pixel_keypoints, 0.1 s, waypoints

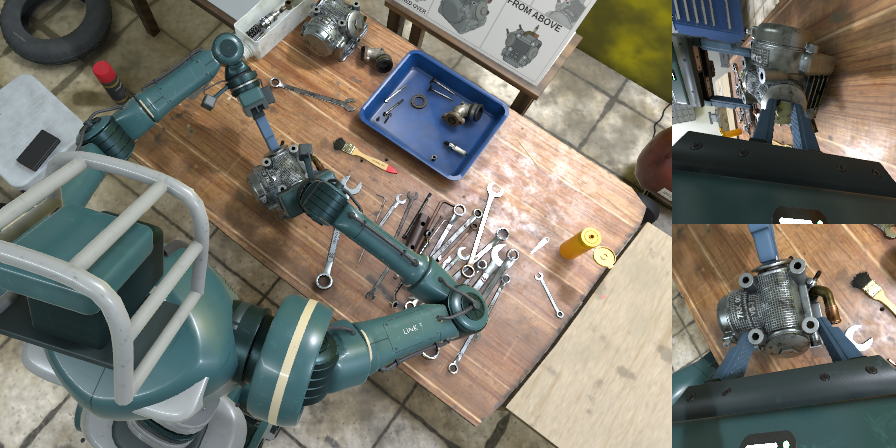R -80 -79 1078, -30 -22 93, 87 -46 18, 83. L -137 -172 1116, 40 87 30, -22 -23 95, 21. Base. Camera 1098, 2 -31 -95

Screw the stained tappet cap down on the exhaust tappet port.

R476456500442456501480427499 L411301500440375492431383509 B500500500
